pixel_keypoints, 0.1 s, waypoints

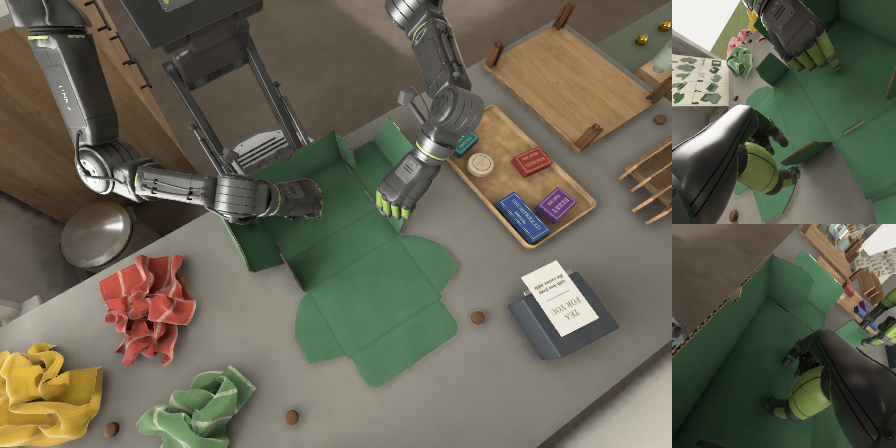R -70 -32 806, 6 39 92, 87 -47 14, 29, tips 16 16 125, 15 77 125, 6 43 75, -10 40 66, -22 40 59. L 124 -35 731, 15 51 85, 83 -53 17, 17, tips 15 -24 125, 16 -70 126, 6 -43 74, -10 -40 66, -22 -39 60. Base. Camera 741, -6 -39 -92

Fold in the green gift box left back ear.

R458444517456490514477473516t497494500i500499500m500501499r500500500l500500500 L561428531571474527554490526t500500500i500500500m500500500r500500500l500500500 B499500500
